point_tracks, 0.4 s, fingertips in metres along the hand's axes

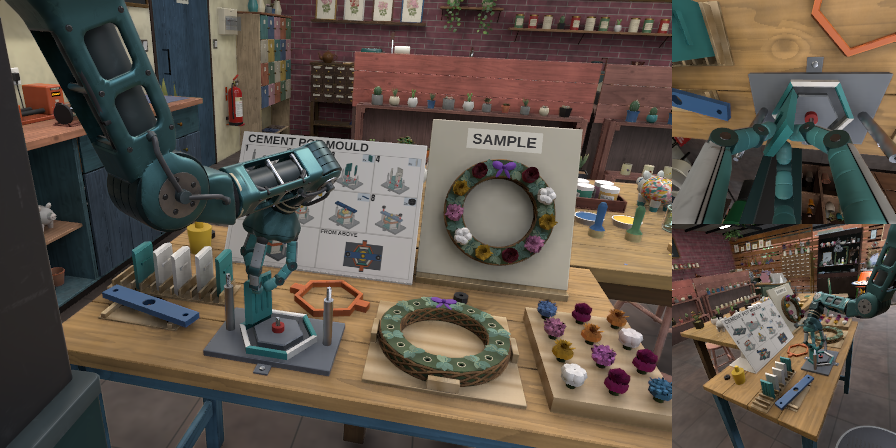R -132 105 852, -21 94 25, 73 33 -61, 14, tips 0 -19 152, 10 6 150, -13 8 151. Base. Camera 520, 4 -93 -37
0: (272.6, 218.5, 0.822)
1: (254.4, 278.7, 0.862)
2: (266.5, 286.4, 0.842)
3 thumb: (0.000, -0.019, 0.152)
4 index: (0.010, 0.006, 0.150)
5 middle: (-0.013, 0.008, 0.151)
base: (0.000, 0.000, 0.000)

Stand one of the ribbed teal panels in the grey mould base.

0: (272.9, 223.5, 0.826)
1: (257.2, 284.8, 0.863)
2: (264.3, 289.4, 0.850)
3 thumb: (-0.001, -0.006, 0.146)
4 index: (0.013, 0.003, 0.151)
5 middle: (-0.010, -0.001, 0.147)
